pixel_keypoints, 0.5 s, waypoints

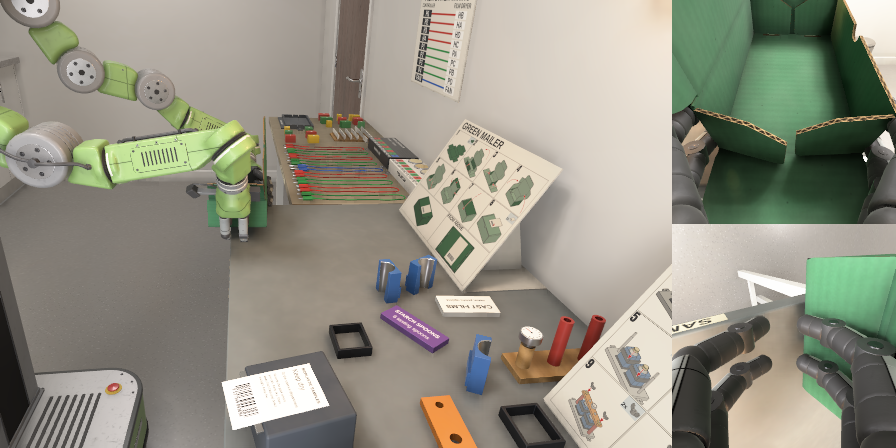R -219 8 1036, -12 58 80, -7 -81 58, 21, tips 18 -18 147, 18 18 147, -18 18 147, -18 -19 146. L -241 -71 1246, 13 67 -74, -99 2 -16, 124, tips 18 78 143, 18 -62 146, -18 -63 147, -18 77 145. Base. Camera 1353, 7 -91 -41

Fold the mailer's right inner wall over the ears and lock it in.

R396474458399540459400512464t500500500i500502499m500503501r500500500 L410421498384460500433460498t501483506i500545499m500544500r500453507 B500500500
